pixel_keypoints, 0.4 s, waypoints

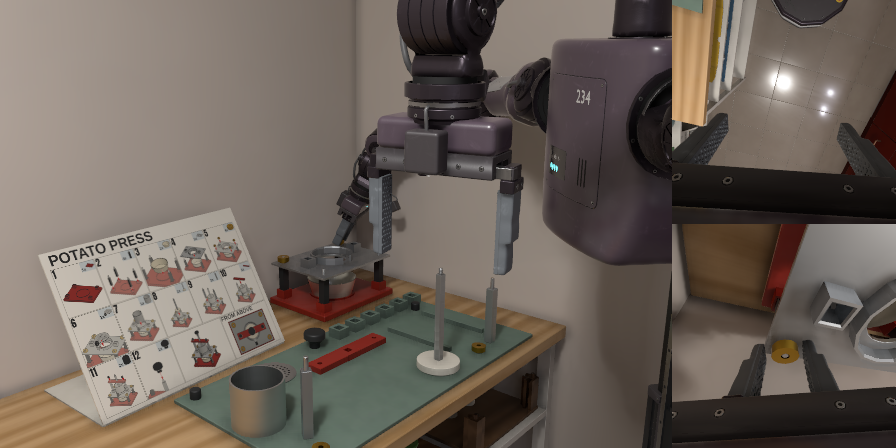R 12 34 1769, -39 83 39, -35 25 -90, 36. L 96 23 650, 1 97 26, 84 13 -53, 110. Base. Camera 615, -1 -97 -26

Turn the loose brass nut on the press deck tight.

R521460496508518495500523504 L607340501670551501541519501 B500500500
